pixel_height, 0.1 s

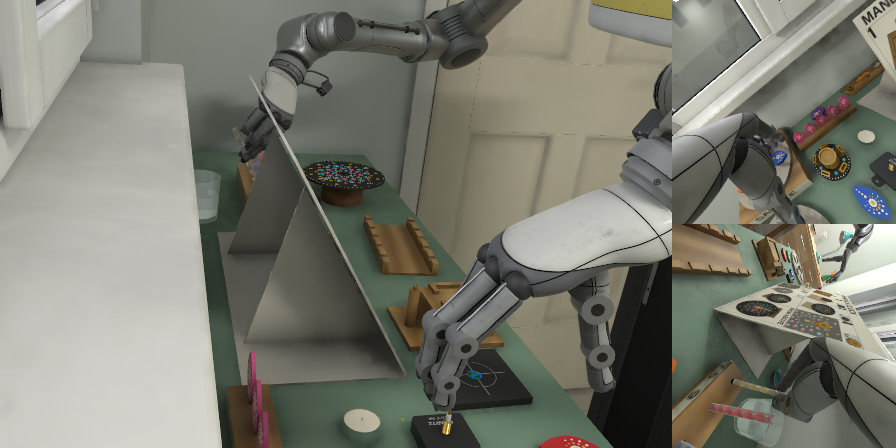R -120 342 1106, -56 82 -11, 22 3 -97, 0, tips 17 40 134, 18 58 135, 7 49 68, -12 46 61. L 153 264 401, 0 100 0, 99 0 16, 104, tips 9 10 133, 25 -112 135, 6 -113 135, -11 -113 131. Base. Camera 463, 4 38 92, 100 -9 0

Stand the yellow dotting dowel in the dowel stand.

R245154117t501510496i502490497m500500500r500500500 L516369198 B500500500
